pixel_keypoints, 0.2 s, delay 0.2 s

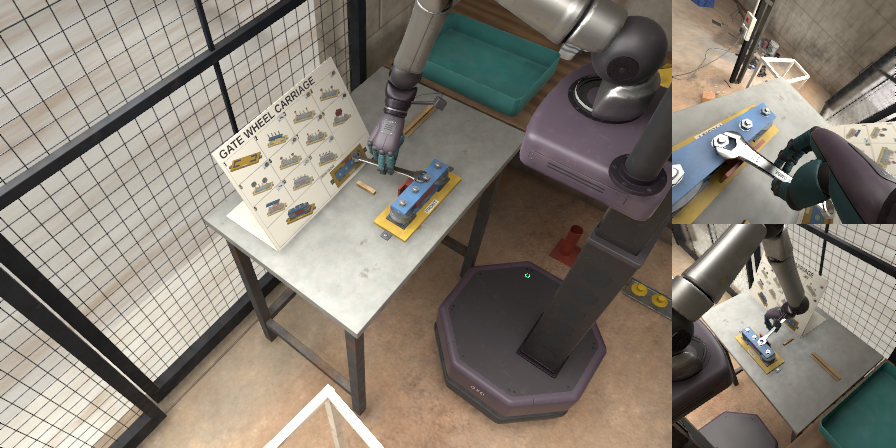R 141 -150 1338, 5 60 79, -45 73 -52, 13, tips 15 32 124, 23 60 126, 7 60 125, -10 44 56, -22 42 51. Base. Camera 1883, -6 -58 -81

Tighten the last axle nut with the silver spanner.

R559362498559409496555418501t502517494i498489496m499493497r500500500l500500500 B500500500
